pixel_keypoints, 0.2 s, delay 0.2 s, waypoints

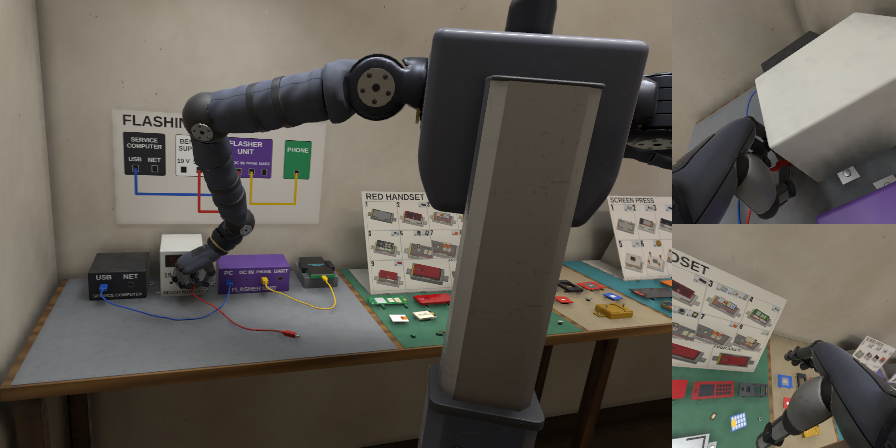R 479 -69 1231, -9 96 27, 18 -25 95, 96, tips 15 -12 123, 21 106 124, 4 106 125, -13 107 122, -28 104 102. L -363 166 1193, -14 92 37, 94 1 34, 1, tips 17 -35 106, 19 -56 108, 7 -45 63, -10 -43 56, -22 -41 51. Base. Camera 1341, 8 -96 -27

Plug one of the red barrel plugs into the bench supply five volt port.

R691390500685466500678453500 L357532504359595503354596505t503483490i504517488m500500500r500500500l501500501 B500500500
